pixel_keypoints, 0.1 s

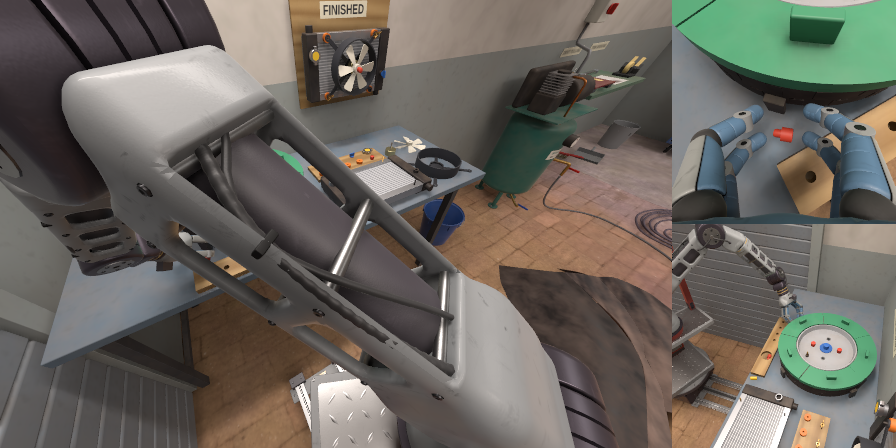R -383 64 618, -3 11 99, 100 -2 3, 44, tips 18 -30 147, 18 30 147, -18 30 147, -18 -30 147. Base. Camera 551, 0 -69 -72

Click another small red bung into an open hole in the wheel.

R331533503352534503372533503t500500500i500500500m500500500r500501500 B500500500
